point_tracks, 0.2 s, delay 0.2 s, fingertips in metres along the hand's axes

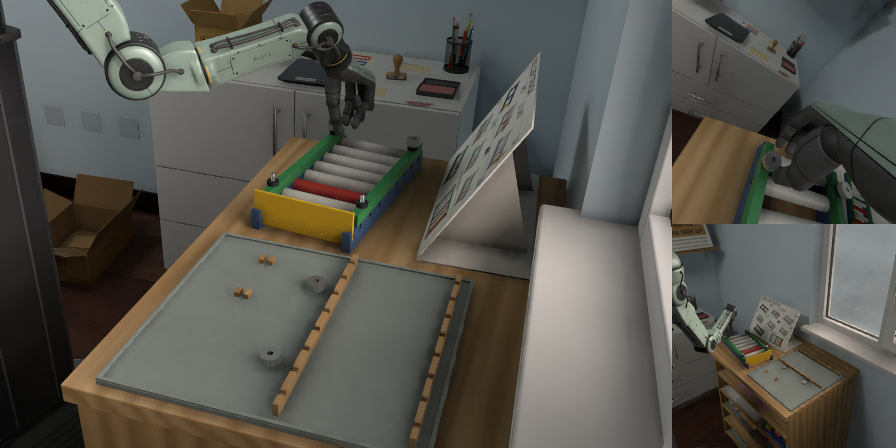R 18 -216 1560, -3 87 49, 57 -39 72, 31, tips 14 29 149, 31 79 150, 8 79 150, -13 48 79. Base. Camera 668, 4 -87 -49
0: (345.8, 66.1, 1.501)
1: (336.6, 124.7, 1.541)
2: (350.2, 117.8, 1.578)
3 thumb: (0.014, 0.029, 0.149)
4 index: (0.031, 0.079, 0.150)
5 middle: (0.008, 0.079, 0.150)
6 ring: (-0.013, 0.048, 0.079)
base: (0.000, 0.000, 0.000)

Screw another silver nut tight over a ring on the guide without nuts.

0: (325.3, 64.7, 1.505)
1: (317.5, 122.6, 1.548)
2: (329.6, 116.7, 1.580)
3 thumb: (0.024, 0.037, 0.148)
4 index: (0.030, 0.079, 0.150)
5 middle: (0.008, 0.080, 0.150)
6 ring: (-0.013, 0.048, 0.080)
base: (0.000, 0.000, 0.001)
